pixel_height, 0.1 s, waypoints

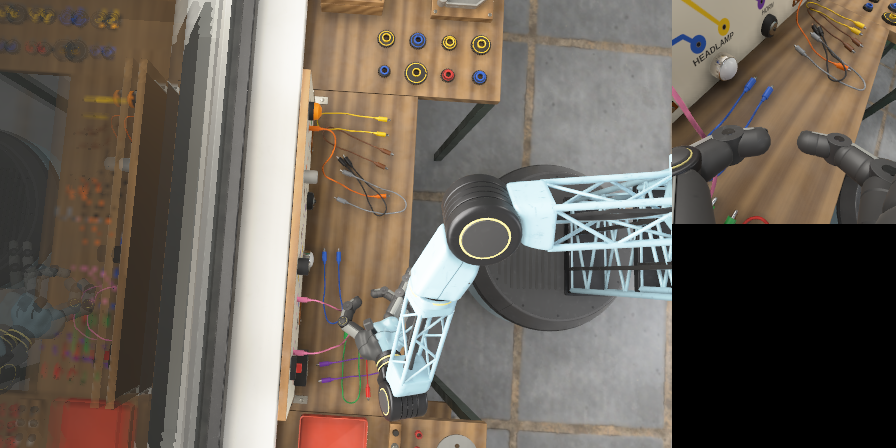R 79 1367 -53, -24 62 74, 91 -13 40, 24, tips 0 -25 158, 30 124 157, 0 23 160, -30 123 158. Base. Camera 1467, 1 100 9, 100 -1 0

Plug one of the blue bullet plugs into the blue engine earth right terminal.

R349274052499498501501t500500500i500499501m500500501r500502498 B500500500
